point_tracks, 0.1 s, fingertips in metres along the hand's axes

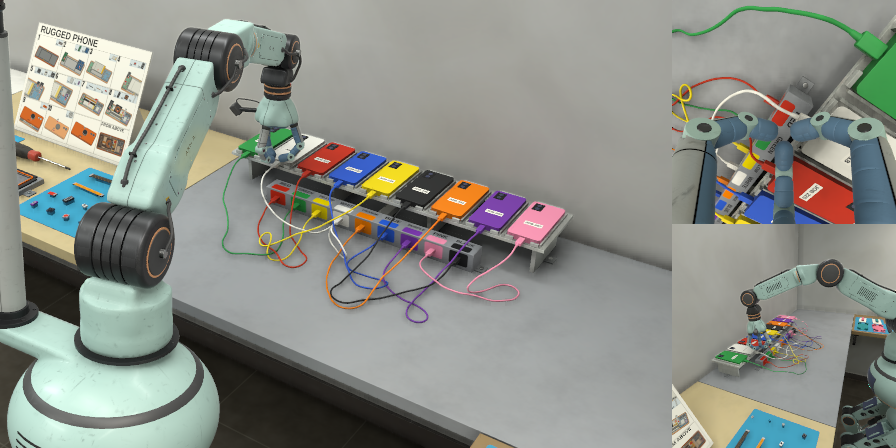R -136 -141 1961, -6 90 43, 53 -33 78, 14, tips 0 -15 132, 13 8 132, -13 7 133. Base. Camera 1019, 0 -85 -53
0: (275.9, 108.5, 1.910)
1: (269.5, 161.9, 1.948)
2: (278.5, 157.7, 1.974)
3 thumb: (0.000, -0.015, 0.132)
4 index: (0.013, 0.008, 0.132)
5 middle: (-0.013, 0.007, 0.133)
base: (0.000, 0.000, 0.000)

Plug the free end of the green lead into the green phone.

0: (273.3, 112.8, 1.918)
1: (266.2, 166.1, 1.953)
2: (275.0, 162.2, 1.980)
5 middle: (-0.013, 0.008, 0.132)
